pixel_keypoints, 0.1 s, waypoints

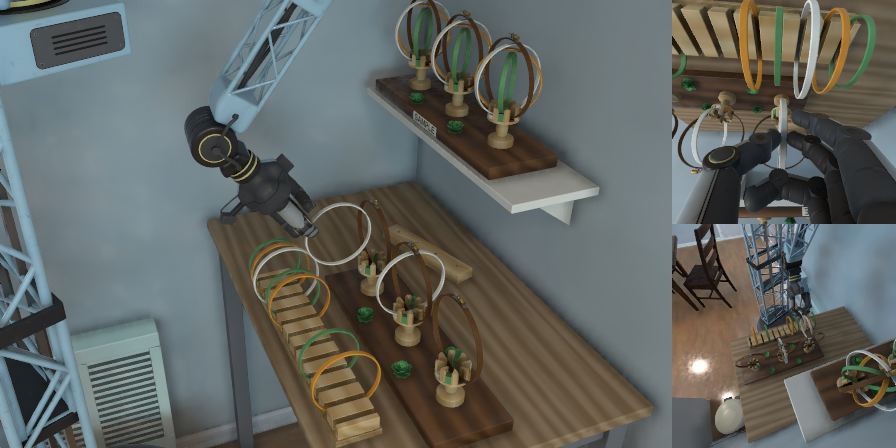R -58 0 1412, 56 54 63, -39 -50 77, 5, tips 0 -15 176, 30 18 178, 0 13 177, -30 -25 119. Base. Camera 949, 0 -86 -51

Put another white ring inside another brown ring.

R432449503473503505469496502t500505498i500500500m500493497r500500500 B500500500
